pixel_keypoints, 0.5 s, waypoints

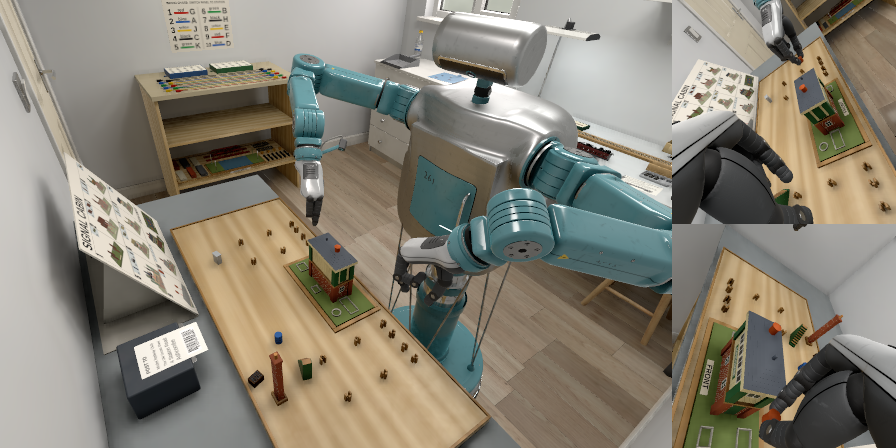R -53 -14 895, -4 81 59, 6 59 -80, 2, tips 16 34 124, 17 57 126, 6 45 62. L 135 112 615, -4 81 59, 80 38 -47, 15, tips 15 -25 125, 15 -68 125, 7 -43 74. Base. Camera 680, 4 -81 -59

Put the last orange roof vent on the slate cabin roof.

R491440426488505429489511435t501510497i501490497m500500500 L593514499589607500570592500t500500500i500500500m500500500
